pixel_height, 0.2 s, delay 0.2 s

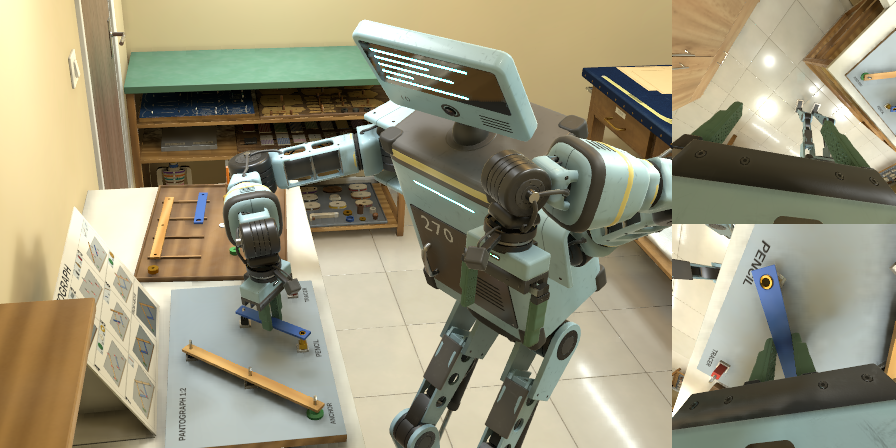R -117 1003 1445, 8 99 12, -54 14 -83, 23. L 239 679 993, 0 100 0, -61 0 79, 110. Base. Camera 1067, 1 47 88, 100 -1 0

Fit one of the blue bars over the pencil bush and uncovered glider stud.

R272322054487502509492 L498315389 B500500500
